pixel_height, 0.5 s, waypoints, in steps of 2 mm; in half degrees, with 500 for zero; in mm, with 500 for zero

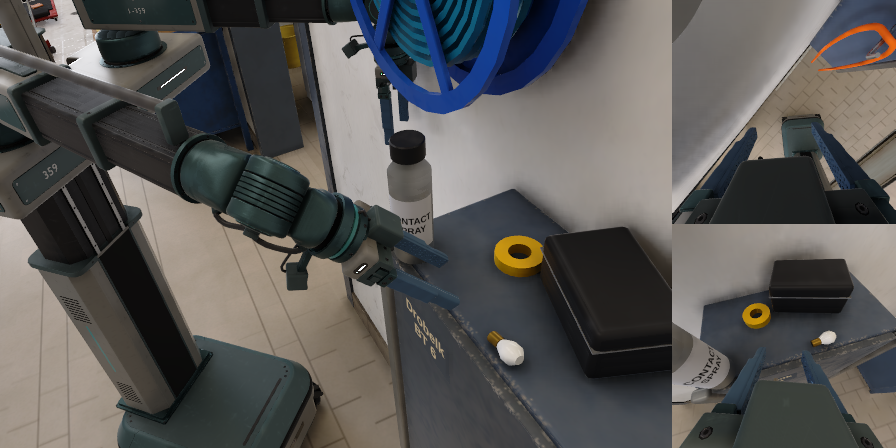R 59 473 464, 71 70 13, 5 13 -99, 52. L 44 546 957, 0 100 0, -39 0 -92, 80. Camera 1755, -9 63 78, 99 14 0

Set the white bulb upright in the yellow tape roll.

R483318636569548528490 L396126605
